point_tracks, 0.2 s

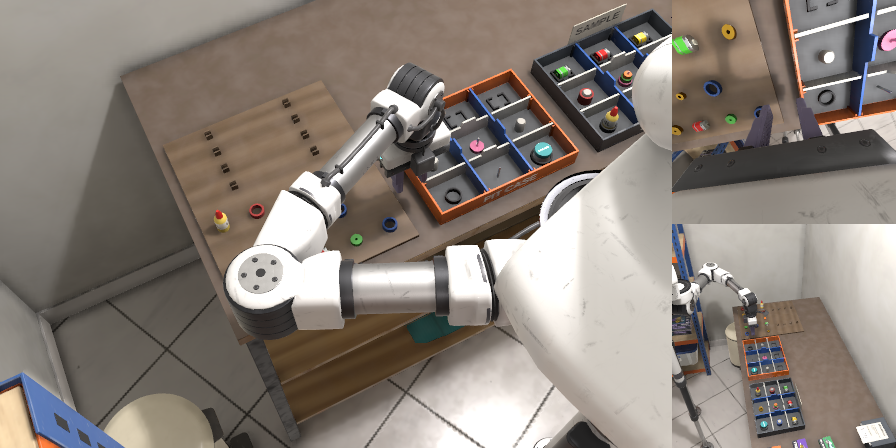R 123 -74 1198, 5 49 87, 90 -41 17, 34. Base. Camera 1085, -5 -50 -87
0: (411.4, 135.3, 1.093)
1: (394.3, 184.7, 1.193)
2: (422.9, 171.9, 1.202)
base: (0.000, 0.000, 0.000)

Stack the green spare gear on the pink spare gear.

0: (384.9, 154.8, 1.079)
1: (369.7, 203.4, 1.178)
2: (398.8, 190.3, 1.188)
